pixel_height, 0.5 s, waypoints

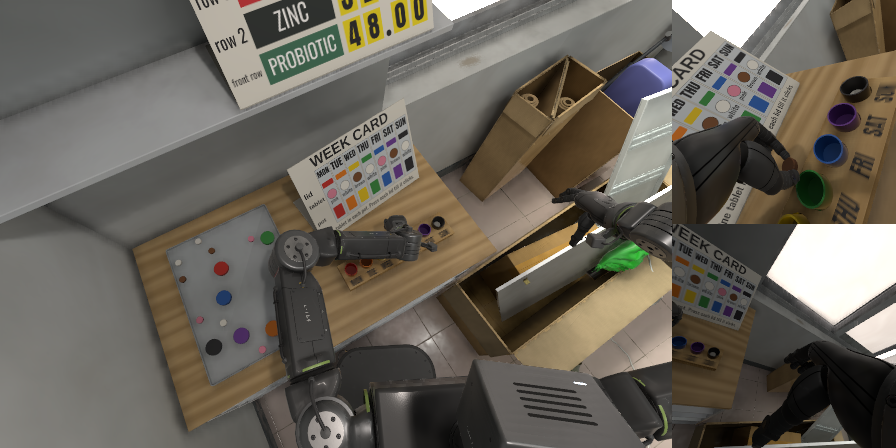R 474 638 273, 0 100 0, -5 0 100, 81, tips 13 -10 103, 18 89 104, 3 90 105, -11 90 102, -24 88 86. L 165 930 359, -1 100 0, 1 0 -100, 8, tips 13 -25 104, 13 -54 105, 6 -38 53, -8 -35 47, -18 -35 43. Base. Camera 1009, -2 92 39, 100 3 0

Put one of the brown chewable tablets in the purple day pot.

R565220372500500500500t500500500i500500500 L425226065500517499492t501489497i502511497m500500500r500501500l500501501 B500500500
